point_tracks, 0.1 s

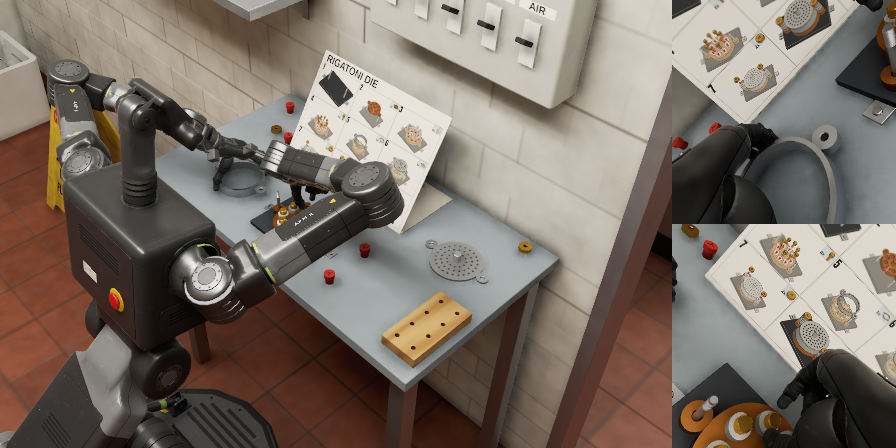R -67 -57 1829, 2 73 68, 57 -57 59, 13, tips 16 27 124, 15 65 125, 6 45 64, -10 42 57, -22 41 52. L -242 -114 1966, 3 73 68, -88 34 -33, 96, tips 16 22 118, 21 -115 118, 4 -116 119, -13 -113 118, -28 -108 100. Base. Camera 1245, 0 -74 -67
0: (304.1, 159.4, 1.748)
1: (302.6, 203.0, 1.819)
2: (310.7, 195.3, 1.839)
3: (0.016, 0.027, 0.124)
4: (0.015, 0.065, 0.125)
5: (0.006, 0.045, 0.064)
6: (-0.010, 0.042, 0.057)
7: (-0.022, 0.041, 0.052)
10: (234.8, 140.8, 1.884)
11: (219.3, 185.8, 1.947)
12: (261.1, 171.1, 1.985)
13: (0.016, 0.022, 0.118)
14: (0.021, -0.115, 0.118)
15: (0.004, -0.116, 0.119)
16: (-0.013, -0.113, 0.118)
17: (-0.028, -0.108, 0.100)
base: (0.000, 0.000, 0.000)

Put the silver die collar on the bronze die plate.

0: (306.2, 156.4, 1.739)
1: (302.8, 202.0, 1.807)
2: (314.6, 191.0, 1.835)
3: (0.015, 0.017, 0.124)
4: (0.015, 0.076, 0.125)
5: (0.006, 0.043, 0.069)
6: (-0.010, 0.041, 0.062)
7: (-0.021, 0.040, 0.056)
10: (234.6, 141.0, 1.884)
11: (219.0, 186.0, 1.947)
12: (260.7, 171.4, 1.985)
13: (0.017, -0.016, 0.126)
14: (0.020, -0.093, 0.124)
15: (0.004, -0.103, 0.122)
16: (-0.012, -0.107, 0.119)
17: (-0.029, -0.109, 0.099)
